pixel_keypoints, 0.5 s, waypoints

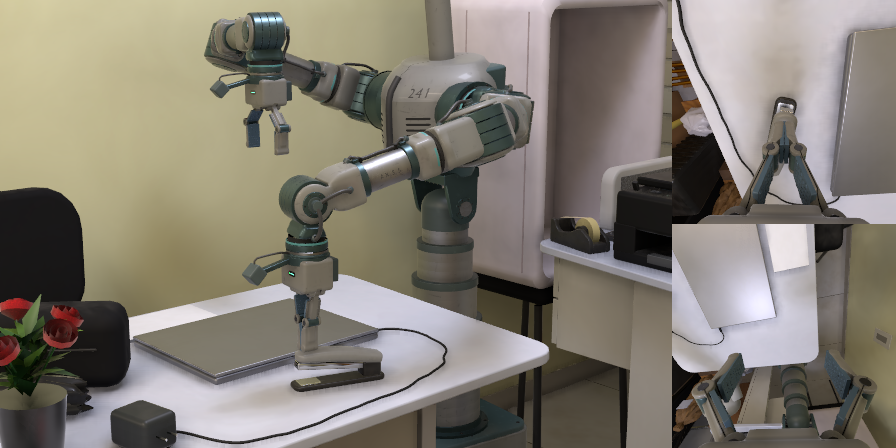R -127 -135 2064, 1 97 22, -53 -18 83, 96. L -43 178 1700, 0 98 22, -54 -18 82, 0. Camera 1373, -1 -98 -22

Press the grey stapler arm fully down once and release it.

R429292500446395500416383500 L485467507473573520498589493
